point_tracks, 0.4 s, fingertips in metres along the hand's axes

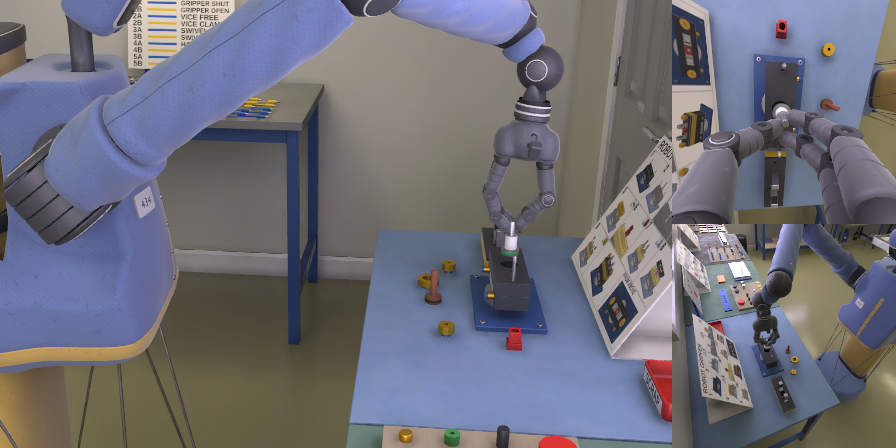R 309 -8 1547, -12 95 29, -99 -14 6, 0, tips 0 -12 176, 15 13 178, -15 4 175. Base. Camera 680, 1 -94 -34
0: (523.9, 151.8, 1.512)
1: (517.4, 219.3, 1.547)
2: (506.0, 217.7, 1.548)
3 thumb: (0.000, -0.012, 0.176)
4 index: (0.015, 0.013, 0.178)
5 middle: (-0.015, 0.004, 0.175)
base: (0.000, 0.000, 0.000)

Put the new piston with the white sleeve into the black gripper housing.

0: (523.6, 159.3, 1.517)
1: (517.1, 226.4, 1.552)
2: (505.5, 224.8, 1.553)
3 thumb: (0.000, -0.006, 0.173)
4 index: (0.015, 0.004, 0.175)
